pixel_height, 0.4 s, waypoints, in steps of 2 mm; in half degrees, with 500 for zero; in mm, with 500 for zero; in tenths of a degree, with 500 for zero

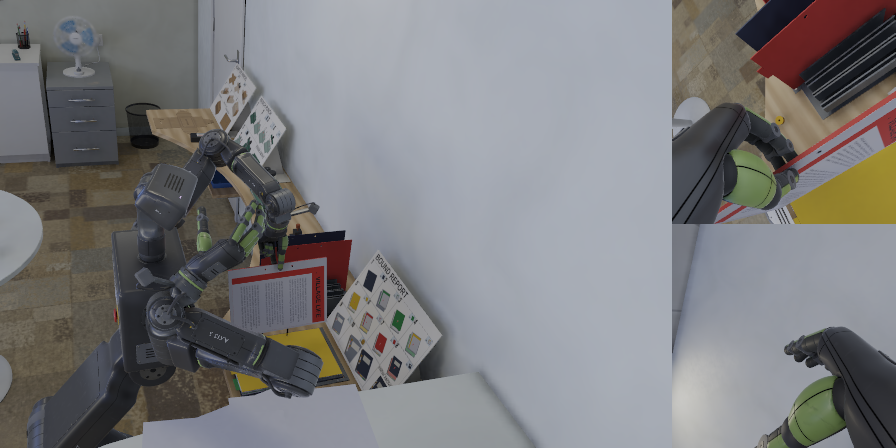R -143 606 1070, 4 -56 83, 90 -34 -27, 96, tips 15 -12 123, 21 106 124, 4 106 125, -13 107 122, -28 104 102. L -55 1044 1543, 14 92 -37, 32 -40 -86, 1, tips 16 -40 123, 23 -56 125, 6 -56 124, -10 -42 56, -22 -41 51. Base. Camera 2117, 5 50 87, 99 -10 0

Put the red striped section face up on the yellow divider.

R227209756500500500500 L284288521470500490499t501487495i499506497m500506497r500500500l500500500 B500500500
